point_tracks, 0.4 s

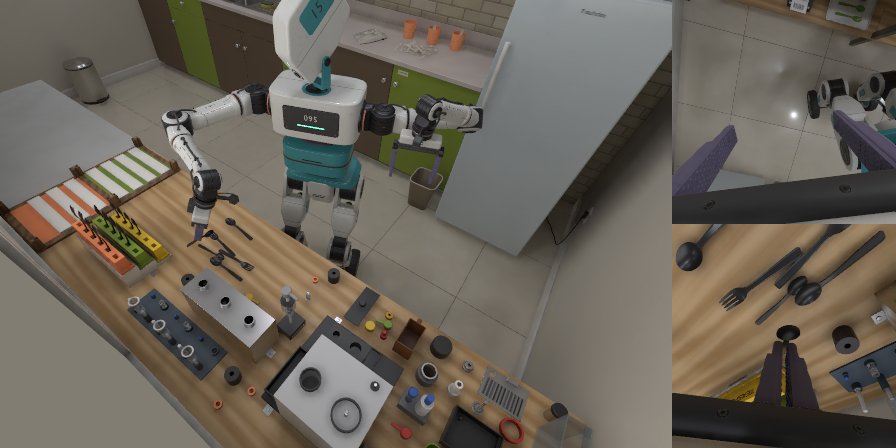R -469 39 1140, -39 64 67, 9 75 -66, 6. L 262 -169 1171, -4 66 75, -97 -20 13, 128. Base. Camera 1016, 4 -66 -75
0: (201.7, 211.2, 1.060)
1: (198.2, 231.6, 1.148)
2: (196.9, 237.3, 1.131)
10: (417.5, 146.2, 1.081)
11: (388.9, 170.9, 1.181)
12: (431.1, 178.7, 1.161)
base: (0.000, 0.000, 0.000)

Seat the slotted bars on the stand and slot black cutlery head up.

0: (177.4, 205.4, 1.041)
1: (186.9, 226.7, 1.140)
2: (182.7, 230.7, 1.127)
10: (417.4, 146.2, 1.082)
11: (388.8, 171.0, 1.181)
12: (431.1, 178.7, 1.162)
